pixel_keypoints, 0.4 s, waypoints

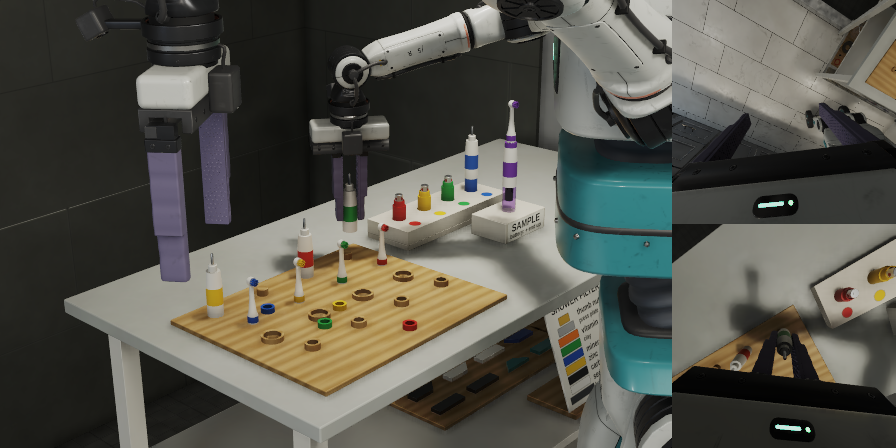R 24 -21 1937, 1 91 42, 99 -7 11, 25. L -127 12 1027, 2 93 36, 17 -36 92, 128. Base. Camera 769, -2 -93 -36

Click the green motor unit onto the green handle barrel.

R569314545563409544573408543 L353330500 B500500500
